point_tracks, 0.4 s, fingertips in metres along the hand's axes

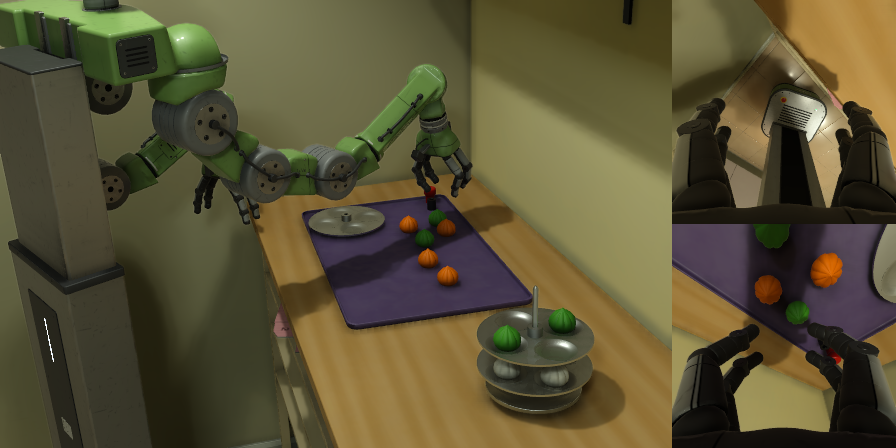R 243 -88 2019, 21 81 55, -80 -18 58, 53, tips 19 -35 147, 18 34 147, -18 34 146, -18 -34 146. L -256 -30 2107, 6 92 38, 83 17 -53, 126, tips 18 74 147, 18 -74 147, -18 -74 147, -18 74 147. Base. Camera 1663, -6 -92 -38
0: (435.6, 137.5, 1.953)
1: (457.9, 186.3, 1.998)
2: (429.6, 181.2, 2.040)
3 thumb: (0.019, -0.035, 0.147)
4 index: (0.018, 0.034, 0.147)
5 middle: (-0.018, 0.034, 0.146)
6 ring: (-0.018, -0.034, 0.146)
10: (219.9, 161.5, 2.062)
11: (249.7, 215.3, 2.068)
12: (202.0, 205.2, 2.146)
13 thumb: (0.018, 0.074, 0.147)
14 index: (0.018, -0.074, 0.147)
15 middle: (-0.018, -0.074, 0.147)
16 ring: (-0.018, 0.074, 0.147)
base: (0.000, 0.000, 0.000)

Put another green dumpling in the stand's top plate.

0: (431.5, 146.2, 1.994)
1: (453.5, 193.3, 2.041)
2: (425.5, 188.2, 2.082)
4 index: (0.018, 0.035, 0.147)
5 middle: (-0.018, 0.035, 0.146)
6 ring: (-0.018, -0.035, 0.146)
10: (219.9, 161.5, 2.062)
11: (249.7, 215.3, 2.068)
12: (201.9, 205.3, 2.146)
